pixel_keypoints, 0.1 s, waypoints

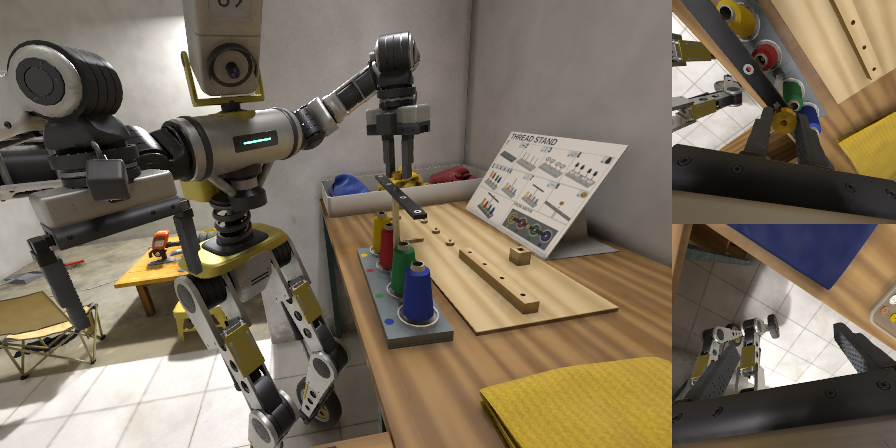R -216 70 352, 9 93 35, -61 33 -72, 110. L 124 -103 620, 10 93 35, 73 17 -67, 27. Base. Camera 1208, -9 -93 -35

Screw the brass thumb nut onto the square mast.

R271437500 L552331500558427514549427485 B500500500
